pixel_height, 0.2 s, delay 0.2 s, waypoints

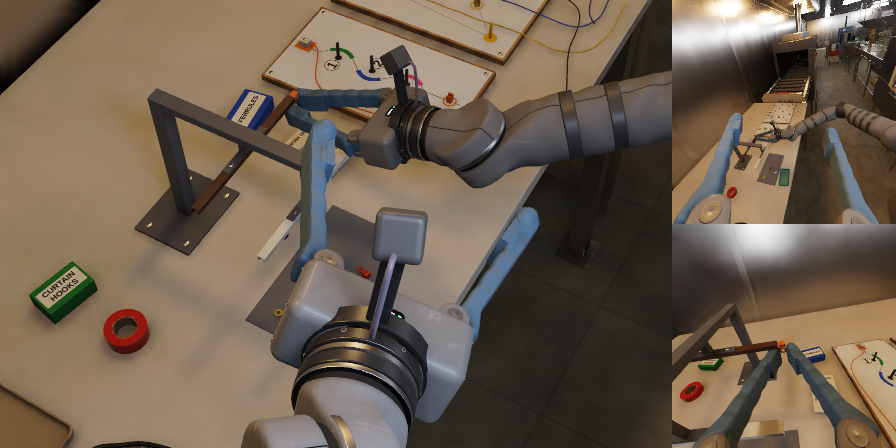R -91 972 925, -83 26 50, 52 1 86, 9. L 27 538 437, 23 24 94, 90 31 -30, 124. Camera 1142, -4 79 61, 100 5 0

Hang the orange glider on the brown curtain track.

R298109169500499499491
